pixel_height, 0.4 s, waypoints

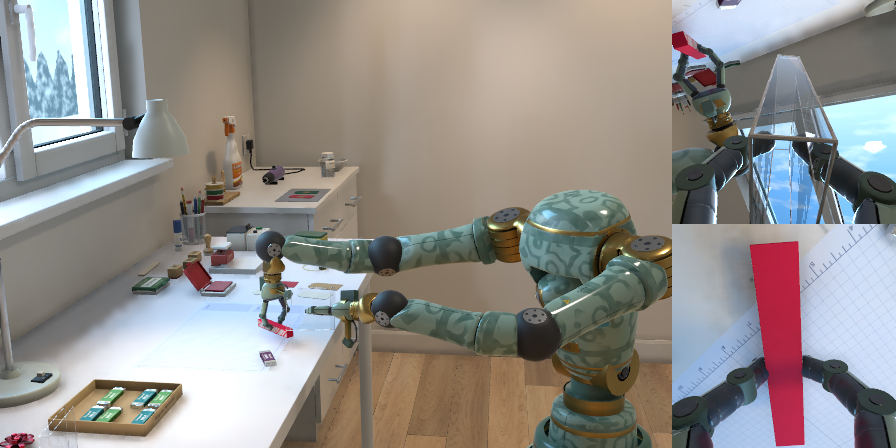R -150 600 1714, 0 100 1, -77 0 -64, 11, tips 0 -11 95, 0 11 95. L -60 504 1506, -81 19 55, -58 -34 -74, 8, tips 0 9 95, 0 -9 96. Camera 636, -1 22 98, 100 3 0

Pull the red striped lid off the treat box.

R274327029500500500489t500521488i500470479 L312311132500500500492t500479487i500530477
